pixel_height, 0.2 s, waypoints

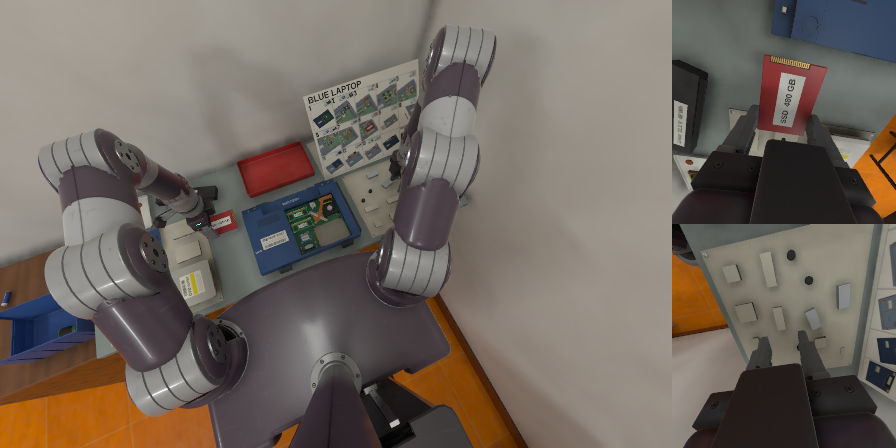R 208 759 484, 0 100 0, -40 0 92, 40. L -399 783 341, -1 100 0, 40 1 -92, 69. Base. Camera 863, 0 91 40, 100 0 0

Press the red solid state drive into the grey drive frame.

R397182103 L227225080500500499495 B500500500
